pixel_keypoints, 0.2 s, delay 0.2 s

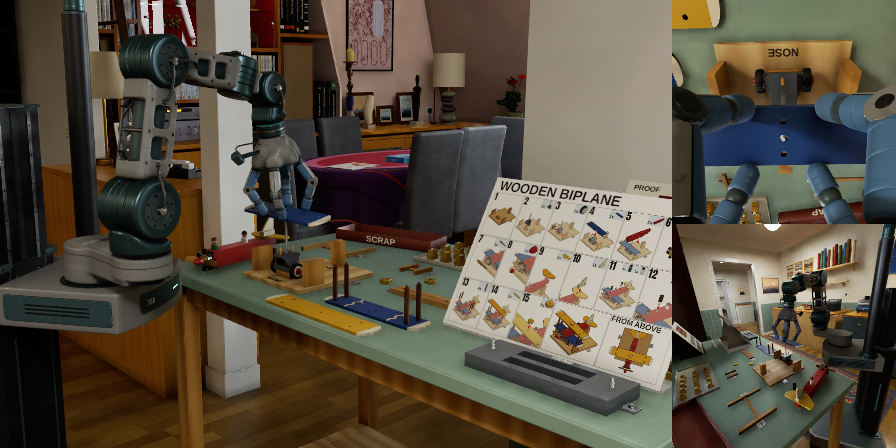R -113 -40 1703, 14 94 31, 7 -33 94, 70, tips 0 -45 157, 48 0 157, 0 44 157, -45 0 157. Base. Camera 470, 0 -98 -20

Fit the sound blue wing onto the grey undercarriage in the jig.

R439399500445485505450469496t500511497i488500497m500486496r515500496 B500500500
